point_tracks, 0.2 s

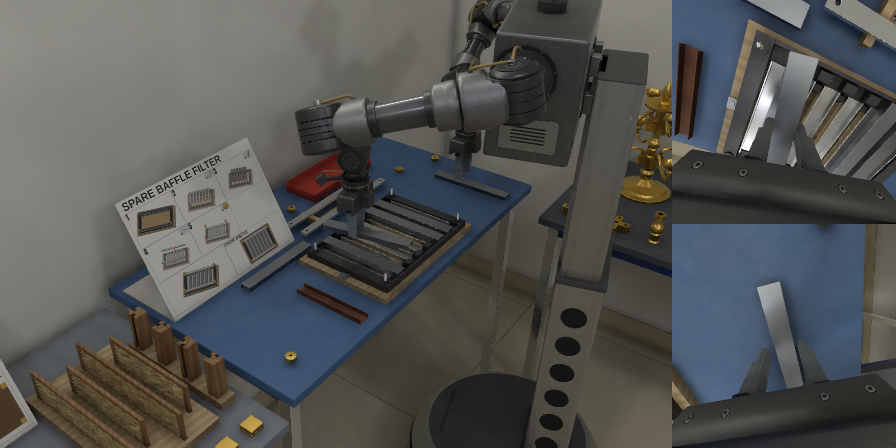R 379 -159 2185, 1 84 54, 61 -43 66, 38. L 51 12 1828, 4 85 53, 47 -48 74, 29. Base. Camera 1949, -1 -84 -54
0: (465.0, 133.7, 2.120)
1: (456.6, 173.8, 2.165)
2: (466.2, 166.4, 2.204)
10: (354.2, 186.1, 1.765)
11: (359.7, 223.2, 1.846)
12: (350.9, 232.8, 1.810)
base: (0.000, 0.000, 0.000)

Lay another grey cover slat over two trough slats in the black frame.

0: (465.1, 133.6, 2.119)
1: (456.6, 173.7, 2.165)
2: (466.3, 166.3, 2.204)
10: (362.6, 188.7, 1.797)
11: (365.6, 228.2, 1.867)
12: (360.9, 231.7, 1.853)
